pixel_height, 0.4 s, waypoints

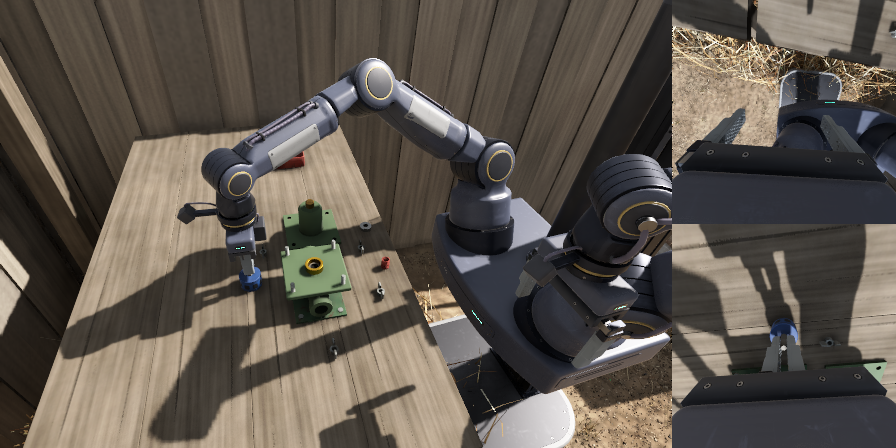R -174 585 533, 0 100 0, -19 0 98, 8. L 308 468 322, 0 100 0, -29 0 96, 110. Base. Camera 641, 0 66 75, 100 0 0

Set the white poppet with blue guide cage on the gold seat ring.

R265237137500500500492 L551321173500500500500 B500500500
